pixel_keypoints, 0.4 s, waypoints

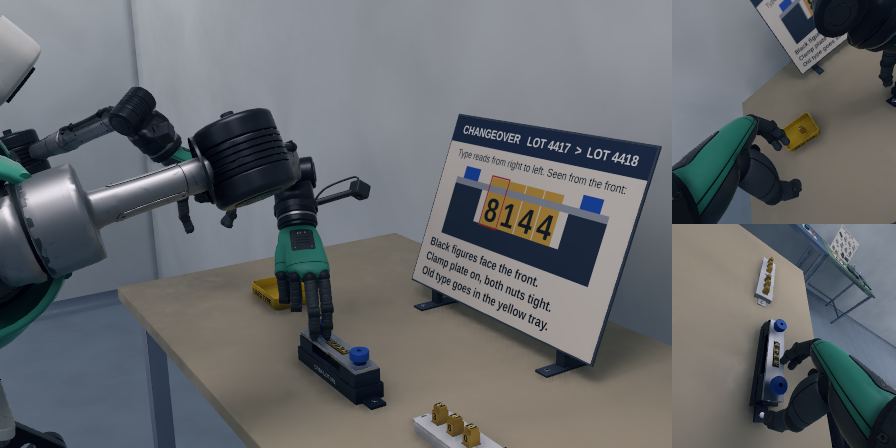R -29 140 1164, 4 96 27, 15 27 -95, 70, tips 15 4 124, 24 89 125, 6 89 125, -10 40 66, -22 39 59. L -215 -3 1338, 4 96 26, -87 16 -47, 51, tips 15 -14 124, 23 -80 126, 6 -79 125, -10 -40 66, -21 -39 59. Base. Camera 511, -4 -96 -27

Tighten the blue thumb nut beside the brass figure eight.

R473468477467575475488603481t500500500i500500500m500500500r500500500l500500500 L367391500351501499393491501t500500500r500500500l500500499 B500500500
